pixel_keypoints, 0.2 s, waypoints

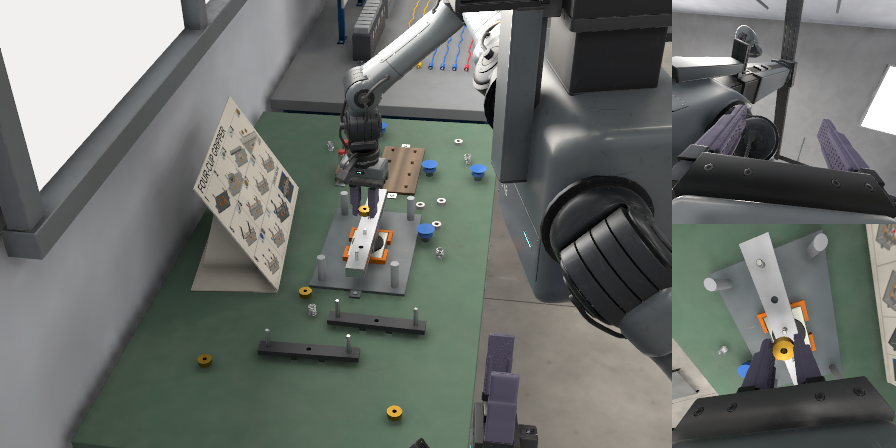R 63 -32 1922, 4 83 56, -95 -15 29, 27. L 182 153 964, 4 -96 -28, -15 27 -95, 94. Base. Camera 1191, -4 -83 -56

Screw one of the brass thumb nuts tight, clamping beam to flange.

R527416505532487507524485503 B500500500
